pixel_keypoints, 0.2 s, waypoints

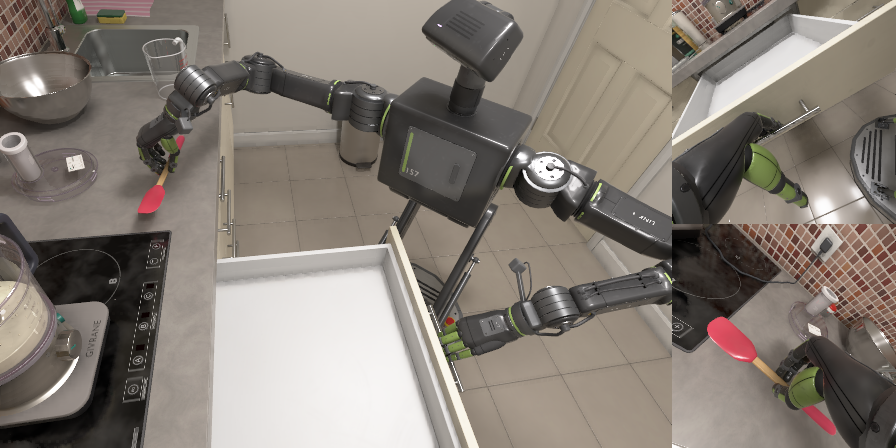R -400 -130 936, -7 68 73, -98 7 -16, 10, tips 16 32 124, 21 58 125, 4 56 125, -13 52 122, -28 53 109. L 277 255 892, -11 55 83, 98 -7 17, 96, tips 15 12 123, 21 -106 124, 4 -106 125, -13 -106 122, -28 -104 102. Camera 1585, 7 -68 -73

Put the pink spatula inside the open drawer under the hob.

R328369471346434473337436475t498508498i500494498m500499499r501499500l500500500 L647642505648666504603675506t500500500i498520505r500499500l500500500
